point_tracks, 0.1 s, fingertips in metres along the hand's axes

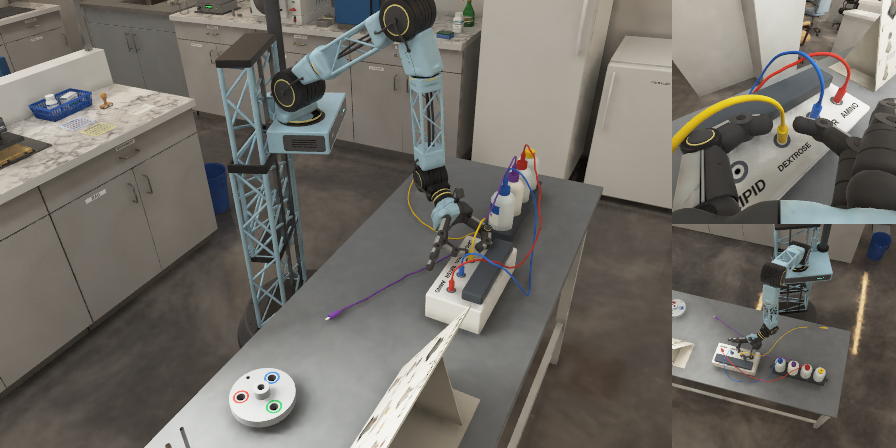R 370 76 1522, 33 78 -53, -94 23 -24, 24, tips 0 -26 158, 30 121 161, 0 21 160, -30 120 162. Base. Camera 1039, -6 -83 -55
0: (452.4, 216.7, 1.586)
1: (478.8, 249.2, 1.528)
2: (464.5, 253.1, 1.517)
3 thumb: (0.000, -0.026, 0.158)
4 index: (0.030, 0.121, 0.161)
5 middle: (0.000, 0.021, 0.160)
6 ring: (-0.030, 0.120, 0.162)
base: (0.000, 0.000, 0.000)

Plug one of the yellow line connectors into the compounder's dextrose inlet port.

0: (452.4, 217.3, 1.587)
1: (477.5, 250.2, 1.528)
2: (465.8, 253.4, 1.519)
3 thumb: (0.000, -0.021, 0.158)
4 index: (0.030, 0.125, 0.157)
5 middle: (0.000, 0.016, 0.160)
6 ring: (-0.030, 0.124, 0.157)
